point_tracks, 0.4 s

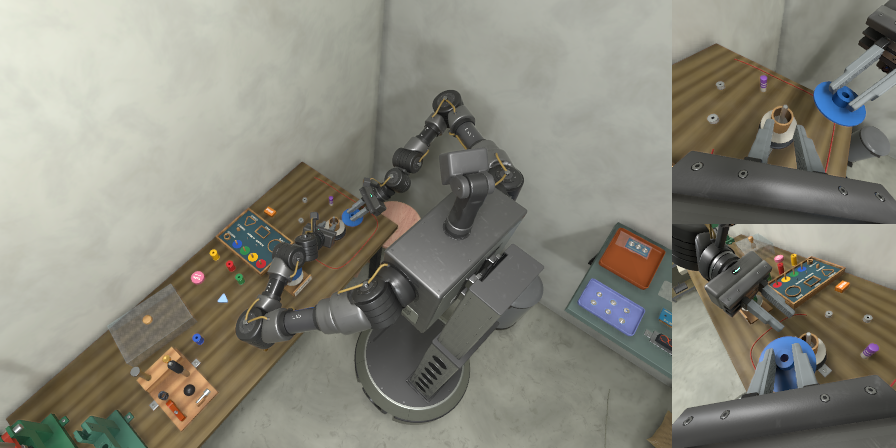R 60 -34 1479, -74 56 38, -34 -79 50, 24. L -28 8 1495, 32 -33 89, 93 30 -22, 28. Base. Camera 1392, -3 -53 -85
0: (377.0, 194.5, 1.433)
1: (353.6, 218.3, 1.468)
2: (349.4, 208.9, 1.490)
10: (315.6, 237.0, 1.388)
11: (333.4, 227.3, 1.490)
12: (321.4, 223.3, 1.500)
base: (0.000, 0.000, 0.000)

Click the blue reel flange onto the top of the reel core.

0: (359.4, 189.6, 1.450)
1: (337.4, 213.9, 1.484)
2: (333.1, 205.5, 1.504)
10: (305.2, 252.1, 1.325)
11: (324.6, 241.0, 1.426)
12: (312.1, 236.7, 1.437)
